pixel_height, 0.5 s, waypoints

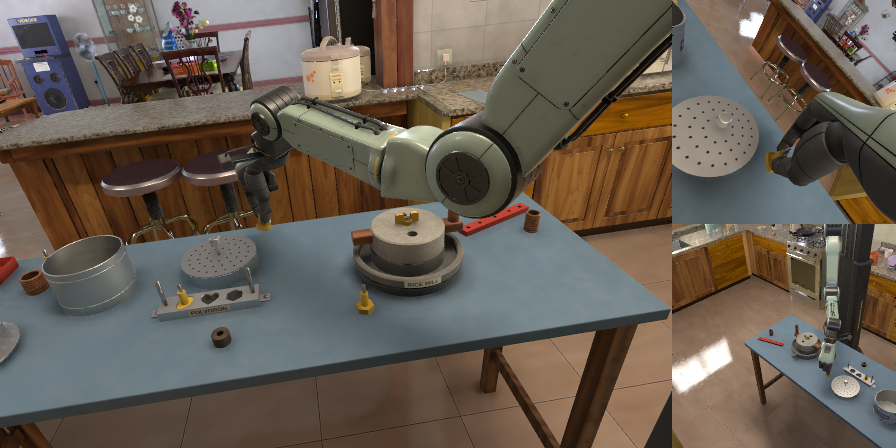R -192 379 741, -2 100 3, -53 -3 85, 0, tips 19 43 148, 22 69 150, 8 53 77, -14 51 68. Camera 479, -4 49 87, 100 9 0

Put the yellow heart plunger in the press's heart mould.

R249218112501457501500t502516495i503485494m500500500r500501500
